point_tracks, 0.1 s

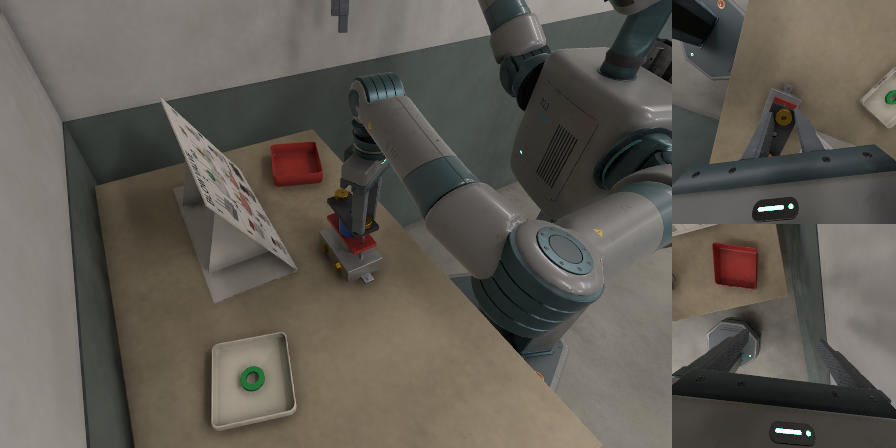R 8 -572 1061, -2 71 71, -15 -70 70, 128. L 57 -8 765, -2 71 71, -51 60 -62, 38. Base. Camera 694, 2 -71 -71
0: (339.2, -32.8, 0.976)
1: (342.2, 27.1, 1.009)
2: (334.2, 9.8, 1.112)
10: (368.3, 170.9, 0.680)
11: (356.4, 227.7, 0.747)
12: (369.8, 210.6, 0.782)
base: (0.000, 0.000, 0.000)

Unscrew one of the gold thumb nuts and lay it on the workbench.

10: (368.6, 171.2, 0.680)
11: (359.1, 224.9, 0.753)
12: (367.9, 213.6, 0.777)
